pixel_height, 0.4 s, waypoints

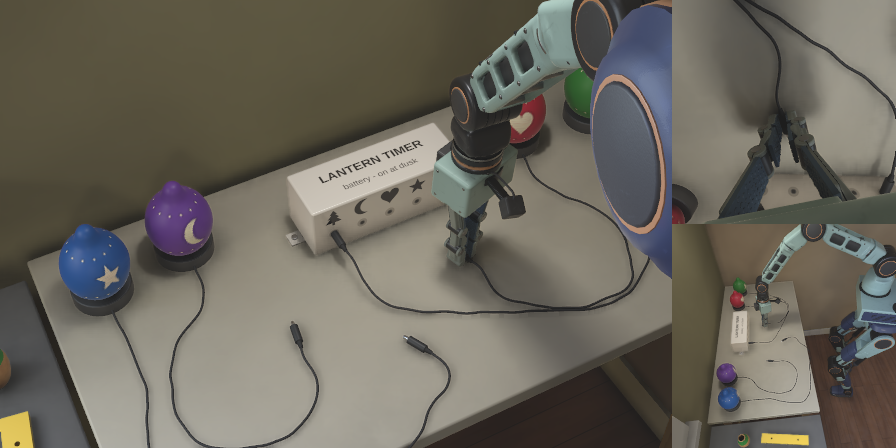R 136 1113 959, -4 100 4, -71 0 -70, 9. Base. Camera 1133, -2 74 67, 100 3 0

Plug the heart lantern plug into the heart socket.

R441223064500516500491 B500500500
